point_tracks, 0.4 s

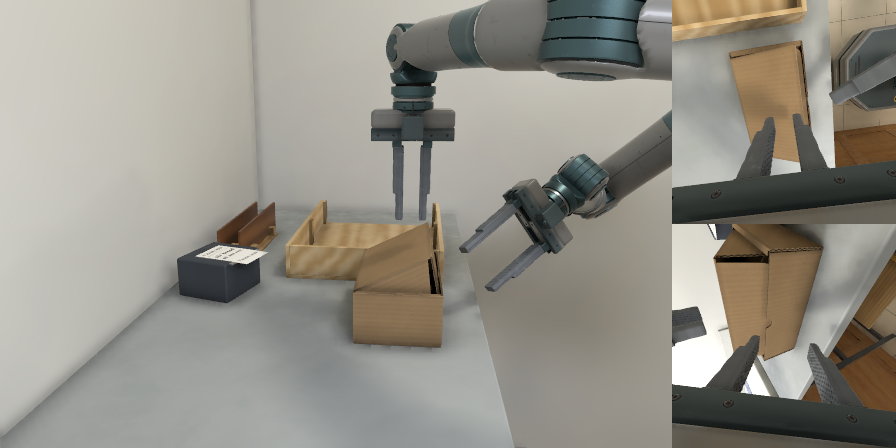R 245 70 985, -77 59 -26, 58 81 14, 70. L 123 -20 961, 1 97 25, 99 2 -13, 26. Base. Camera 415, -1 -97 -26
0: (528.8, 222.8, 1.016)
1: (465.9, 243.3, 0.979)
2: (494.8, 285.9, 0.991)
10: (411.4, 137.5, 0.931)
11: (424.0, 211.0, 0.958)
12: (395.7, 210.5, 0.964)
base: (0.000, 0.000, 0.000)

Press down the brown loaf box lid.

0: (528.7, 222.8, 1.016)
1: (465.8, 243.4, 0.979)
2: (494.7, 285.9, 0.991)
10: (411.9, 137.5, 0.932)
11: (422.7, 211.0, 0.959)
12: (398.0, 210.5, 0.965)
